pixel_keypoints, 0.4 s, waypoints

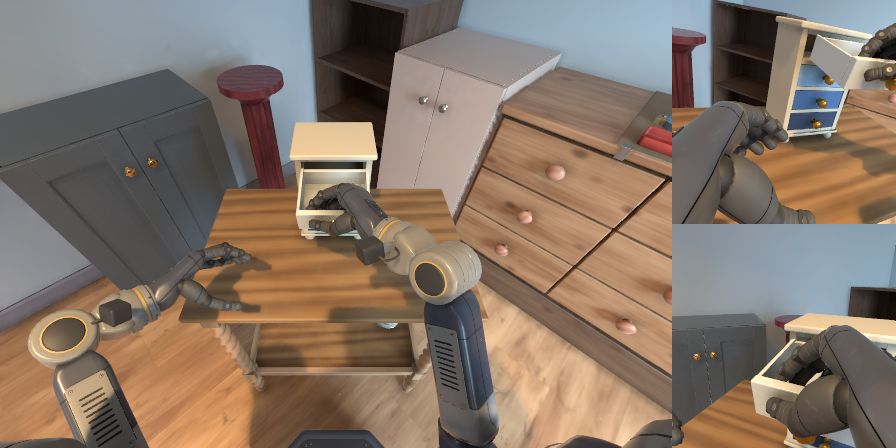R -36 -12 514, -73 20 65, -8 -97 21, 6, tips 16 37 124, 20 61 126, 4 56 126, -12 52 122, -27 54 109. L -176 103 537, 79 28 54, -3 90 -43, 73, tips 15 -3 125, 21 -90 125, 4 -91 126, -13 -91 122, -27 -93 108. Base. Head 0 48. Camera 1348, 0 -67 -74

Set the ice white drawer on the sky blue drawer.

R534453536480489528479473526t499525489i500488496m501492496r500498499l500500500 L331563500399623498407545502t500500500i500499500m500500500r500500500l500500500 B500500500 E501500
